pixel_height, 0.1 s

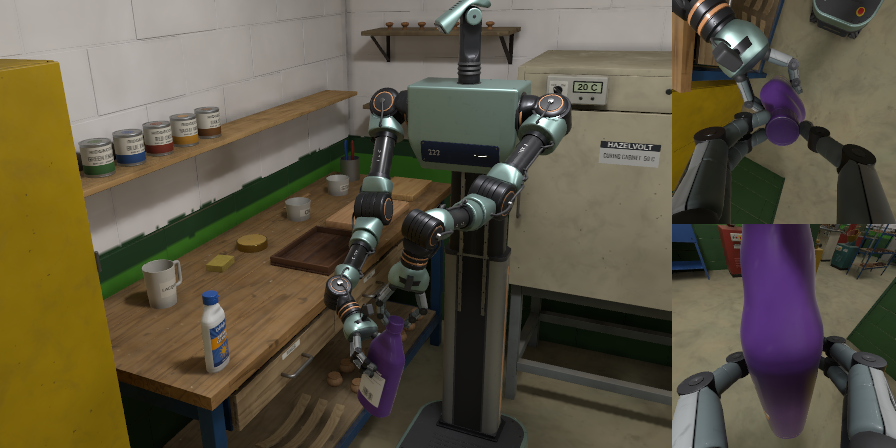R 78 860 1322, 44 44 -78, -82 -16 -55, 54, tips 0 -37 145, 12 34 147, -12 35 147. L 112 730 1311, -23 97 8, 96 24 -13, 31, tips 0 24 146, 12 -23 146, -12 -25 147. Camera 947, -1 35 94, 100 4 0

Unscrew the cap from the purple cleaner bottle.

R381364089500500500485t500534489i500470491m500469490 L395317219513444496485t500489497i500507498m500512496
